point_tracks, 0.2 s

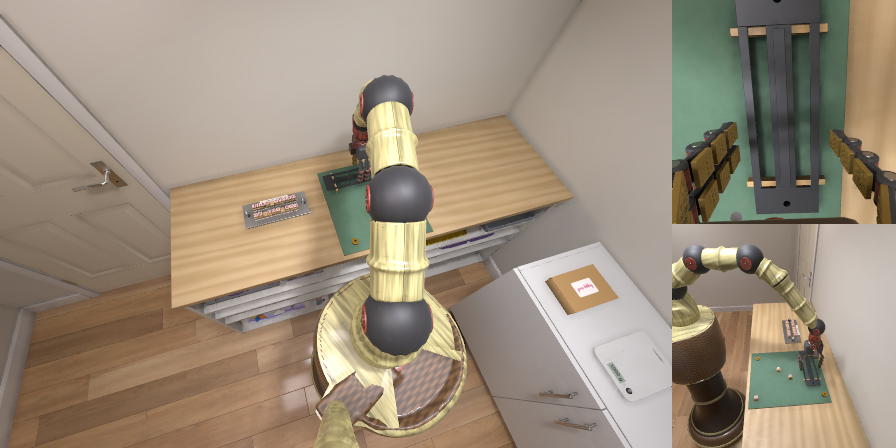R 99 -233 1225, 0 49 87, -28 -84 47, 96. Base. Camera 1016, 0 -48 -88
0: (359.6, 150.3, 1.120)
1: (361.8, 180.0, 1.198)
2: (353.4, 160.3, 1.252)
base: (0.000, 0.000, 0.000)

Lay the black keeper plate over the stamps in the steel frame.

0: (359.5, 152.1, 1.128)
1: (361.7, 181.5, 1.206)
2: (353.3, 161.7, 1.260)
